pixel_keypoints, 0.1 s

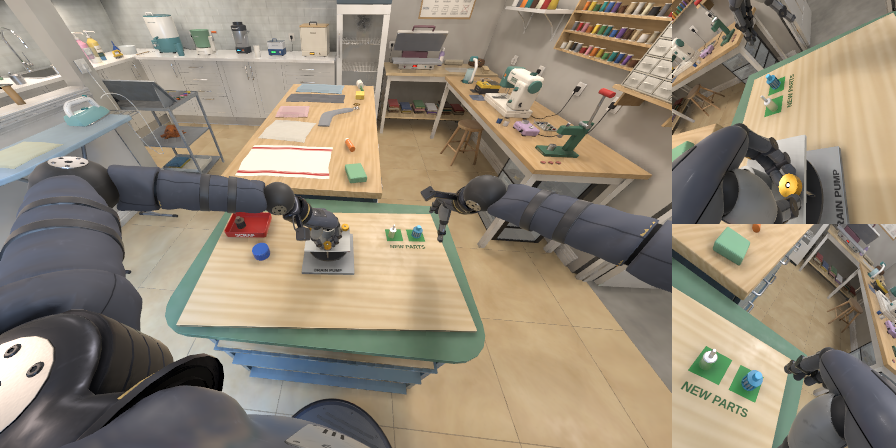R 301 -2 668, 1 70 72, 14 -71 69, 96, tips 15 -12 123, 21 106 124, 4 106 125, -13 107 122, -28 104 102. L -27 58 656, 0 70 71, -90 31 -31, 16, tips 15 -32 123, 23 -64 125, 6 -61 124, -10 -43 56, -22 -42 51. Base. Head 22 46. Camera 645, 0 -70 -72

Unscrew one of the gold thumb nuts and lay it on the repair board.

R614449499 L489483493483530497497525492t500502500i500499500m500498500r500501500l501500500 B500500500
